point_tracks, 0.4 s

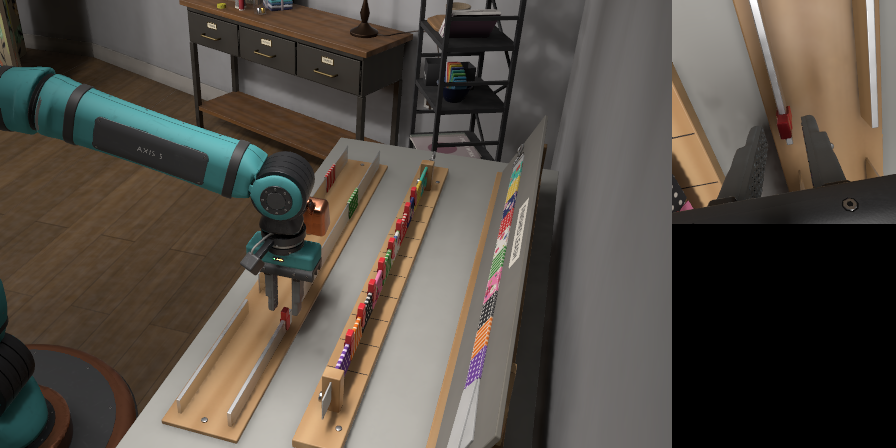R -85 133 1185, -3 85 53, -95 -18 24, 30. Camera 799, 2 -85 -53
0: (282.9, 242.9, 1.121)
1: (298.1, 306.3, 1.179)
2: (269.7, 300.1, 1.191)

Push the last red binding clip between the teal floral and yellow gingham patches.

0: (282.7, 248.2, 1.127)
1: (297.9, 311.2, 1.185)
2: (269.7, 305.0, 1.197)
